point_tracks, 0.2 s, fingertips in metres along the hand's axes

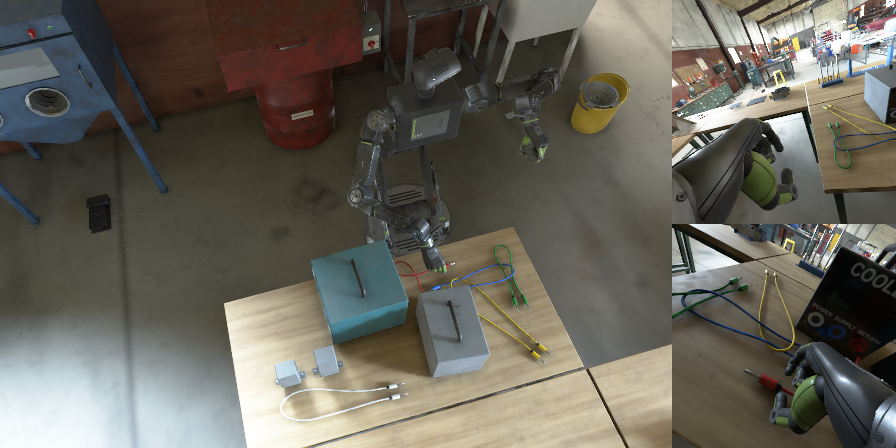R 436 172 2205, 31 40 86, 32 81 -49, 15, tips 17 26 106, 17 68 107, 6 44 74, -10 40 66, -22 39 60. L 758 -251 2074, -10 80 59, -53 -55 65, 15, tips 17 -26 107, 17 -68 108, 6 -43 75, -10 -40 66, -21 -39 60. Base. Camera 2040, -6 -50 -86
0: (435.1, 254.1, 2.102)
1: (437.6, 260.6, 2.214)
2: (441.1, 267.7, 2.197)
3 thumb: (0.017, 0.026, 0.106)
4 index: (0.017, 0.068, 0.107)
5 middle: (0.006, 0.044, 0.074)
6 ring: (-0.010, 0.040, 0.066)
7 little: (-0.022, 0.039, 0.060)
10: (537.6, 131.5, 2.003)
11: (524.3, 157.0, 2.085)
12: (531.1, 161.2, 2.062)
13 thumb: (0.017, -0.026, 0.107)
14 index: (0.017, -0.068, 0.108)
15 middle: (0.006, -0.043, 0.075)
16 ring: (-0.010, -0.040, 0.066)
17 little: (-0.021, -0.039, 0.060)
base: (0.000, 0.000, 0.000)

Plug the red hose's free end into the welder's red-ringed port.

0: (435.3, 256.9, 2.117)
1: (437.8, 263.1, 2.229)
2: (441.2, 270.2, 2.212)
4 index: (0.017, 0.069, 0.108)
5 middle: (0.006, 0.043, 0.074)
10: (537.6, 131.6, 2.003)
11: (524.3, 157.1, 2.085)
12: (531.2, 161.3, 2.062)
13 thumb: (0.018, -0.026, 0.107)
15 middle: (0.006, -0.044, 0.075)
16 ring: (-0.010, -0.041, 0.066)
